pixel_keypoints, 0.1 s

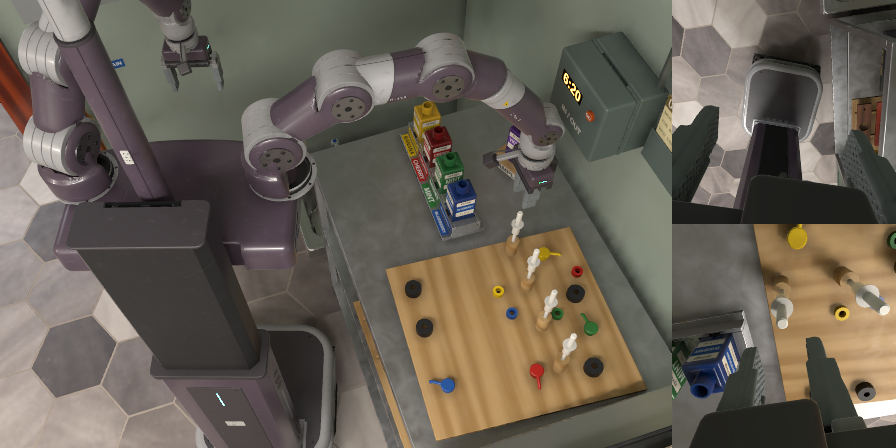R 398 -62 1508, 7 54 84, 25 80 -54, 34. L -316 -322 1639, 8 54 84, 100 -1 -8, 94. Base. Camera 1511, -8 -54 -84

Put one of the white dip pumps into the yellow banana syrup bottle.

R694416518681452517690480517 L349230500 B500500500
